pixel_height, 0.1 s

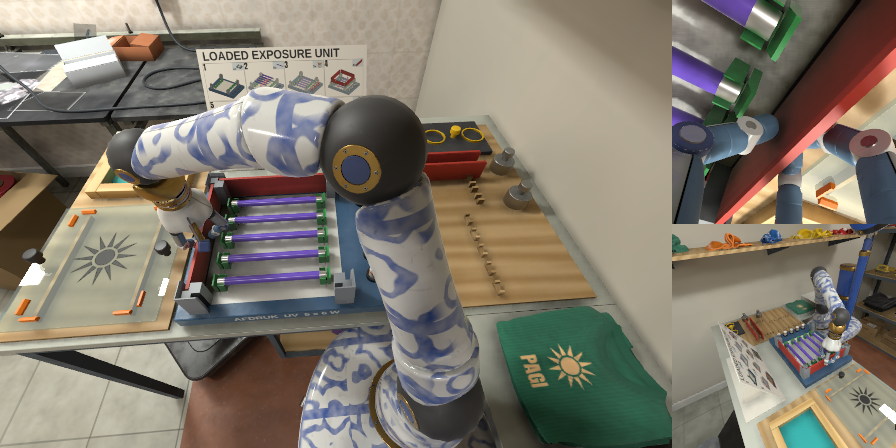R -277 509 355, -5 98 18, -99 -3 -10, 10, tips 0 -13 144, 6 11 143, -8 10 144. Base. Head -5 53. Camera 580, 0 80 60, 100 0 0

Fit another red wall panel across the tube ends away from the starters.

R203232076500500500522t500486501i516504502m486504501 B500500500 E499500
